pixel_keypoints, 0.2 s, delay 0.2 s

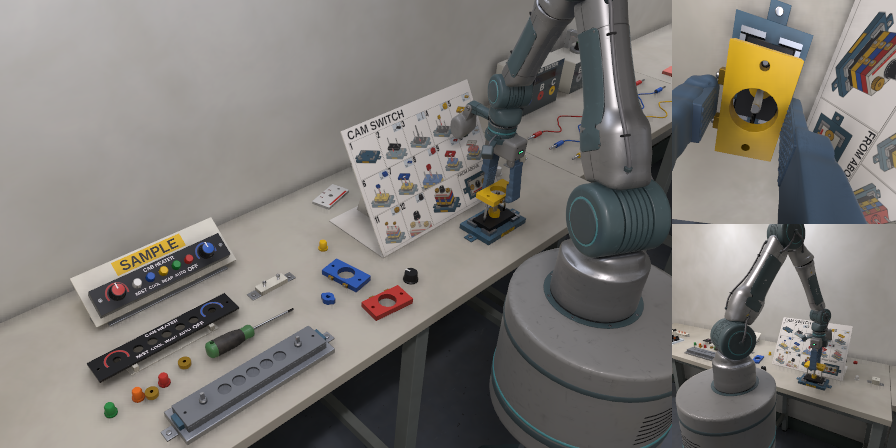R 364 -89 1567, -3 79 62, -64 -49 59, 55. Base. Camera 956, 0 -81 -59

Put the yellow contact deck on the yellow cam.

R661380502662455504641436500 B500500500
